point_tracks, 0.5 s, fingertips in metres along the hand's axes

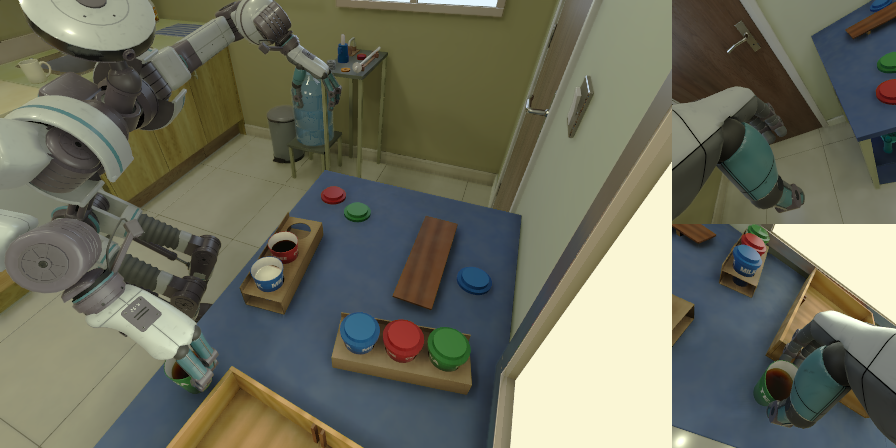R -251 224 582, -2 72 69, 88 34 -33, 57, tips 21 19 153, 30 97 154, 6 97 154. L -65 -385 1119, 3 74 68, -98 -10 16, 80, tips 21 -7 153, 30 -108 155, 6 -108 154. Camera 631, -3 -74 -67
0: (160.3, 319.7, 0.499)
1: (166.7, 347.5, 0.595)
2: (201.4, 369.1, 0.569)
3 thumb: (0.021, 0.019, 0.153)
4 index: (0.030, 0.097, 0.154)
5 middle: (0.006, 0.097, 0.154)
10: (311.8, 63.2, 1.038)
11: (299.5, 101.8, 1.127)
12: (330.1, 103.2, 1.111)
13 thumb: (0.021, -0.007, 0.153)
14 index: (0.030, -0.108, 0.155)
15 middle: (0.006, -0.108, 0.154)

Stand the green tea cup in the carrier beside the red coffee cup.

0: (155.2, 311.8, 0.486)
1: (166.2, 343.8, 0.579)
2: (193.9, 360.9, 0.559)
3 thumb: (0.022, 0.028, 0.152)
4 index: (0.030, 0.090, 0.154)
5 middle: (0.006, 0.093, 0.154)
10: (311.8, 63.2, 1.038)
11: (299.5, 101.7, 1.127)
12: (330.1, 103.2, 1.111)
